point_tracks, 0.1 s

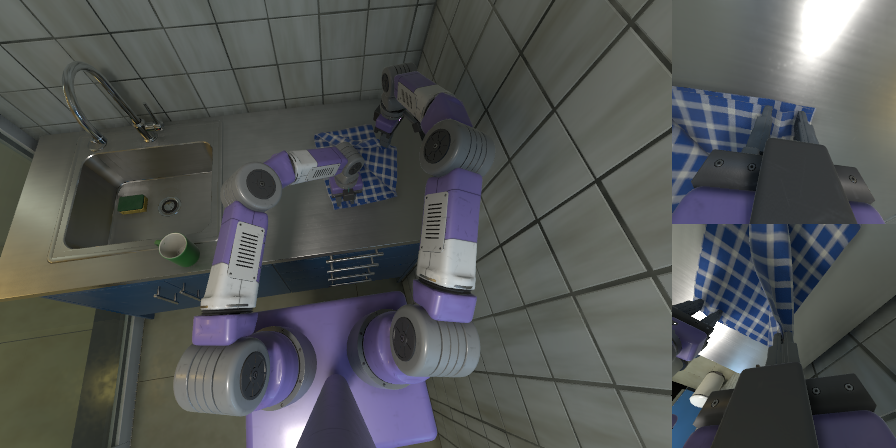R 153 -254 914, 0 41 91, 53 -77 34, 2. L 30 -79 987, 0 41 91, -98 18 -8, 35. Camera 885, 0 -41 -91
0: (391.0, 111.4, 0.805)
1: (382.7, 143.1, 0.910)
2: (386.2, 138.2, 0.918)
10: (345.1, 179.7, 0.877)
11: (336.0, 200.7, 0.984)
12: (352.1, 197.8, 0.989)

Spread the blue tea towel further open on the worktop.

0: (391.0, 111.3, 0.805)
1: (382.7, 143.1, 0.910)
2: (386.2, 138.1, 0.918)
10: (345.0, 179.9, 0.878)
11: (336.1, 200.9, 0.985)
12: (351.9, 198.0, 0.990)
